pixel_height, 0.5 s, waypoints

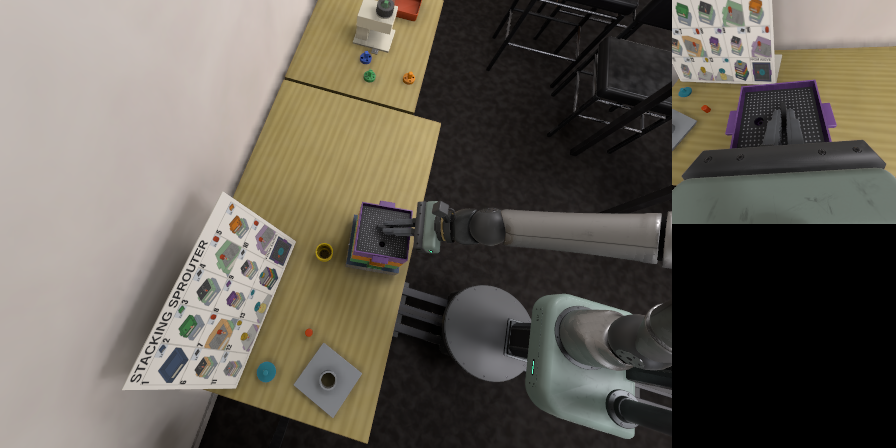R 158 719 209, -82 56 14, 17 0 99, 7. Base. Camera 906, 4 96 29, 100 -4 0

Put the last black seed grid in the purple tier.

R386229164500500500493 B500500500
